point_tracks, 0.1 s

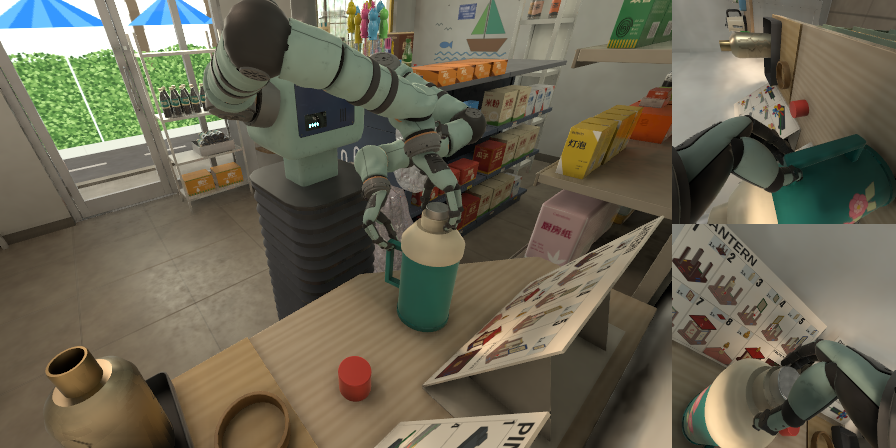R 190 -18 582, 3 85 52, 36 48 -80, 66, tips 13 0 104, 18 79 105, 3 78 105. L 122 43 683, 58 81 -2, 62 -43 65, 12, tips 13 -25 105, 18 -49 105, 4 -50 105. Base. Camera 559, -4 -85 -53
0: (446.7, 151.3, 0.519)
1: (423.0, 203.7, 0.616)
2: (451.7, 224.5, 0.547)
3: (0.013, 0.000, 0.104)
4: (0.018, 0.079, 0.105)
5: (0.003, 0.078, 0.105)
10: (358.4, 198.2, 0.685)
11: (393.8, 238.9, 0.694)
12: (386.4, 245.8, 0.672)
13: (0.013, -0.025, 0.105)
14: (0.018, -0.049, 0.105)
15: (0.004, -0.050, 0.105)
base: (0.000, 0.000, 0.000)

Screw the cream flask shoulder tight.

0: (446.3, 152.0, 0.517)
1: (416.4, 206.8, 0.607)
2: (458.5, 221.9, 0.555)
4: (0.018, 0.080, 0.104)
10: (358.3, 198.5, 0.685)
11: (392.4, 240.6, 0.689)
12: (387.8, 244.9, 0.676)
13: (0.019, -0.064, 0.083)
14: (0.016, -0.019, 0.087)
15: (0.004, -0.039, 0.100)
